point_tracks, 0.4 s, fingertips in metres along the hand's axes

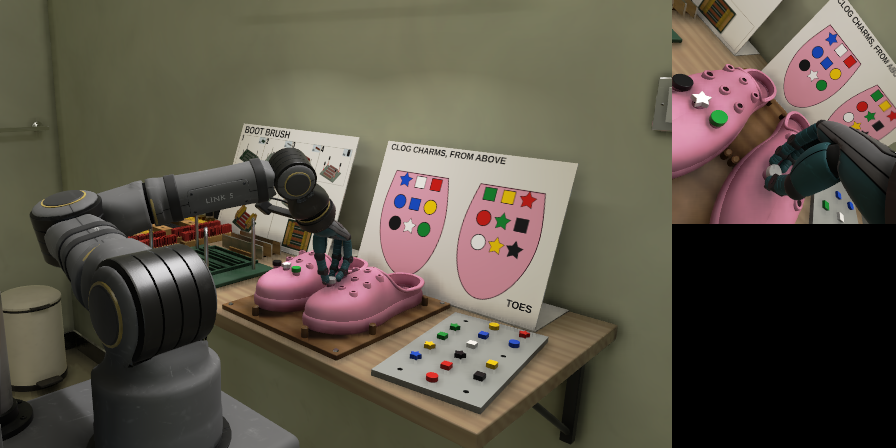R -8 88 1045, -3 97 24, 69 -16 71, 11, tips 12 25 105, 21 48 106, 6 50 105. Base. Camera 420, 3 -97 -24
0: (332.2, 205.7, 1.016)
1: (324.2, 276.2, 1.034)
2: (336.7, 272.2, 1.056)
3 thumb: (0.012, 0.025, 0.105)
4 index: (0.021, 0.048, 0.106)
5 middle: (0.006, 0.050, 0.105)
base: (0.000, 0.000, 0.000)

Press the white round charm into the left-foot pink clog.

0: (332.4, 206.9, 1.016)
1: (326.5, 276.6, 1.038)
2: (334.6, 274.0, 1.052)
3 thumb: (0.013, 0.034, 0.103)
4 index: (0.019, 0.043, 0.104)
5 middle: (0.006, 0.047, 0.104)
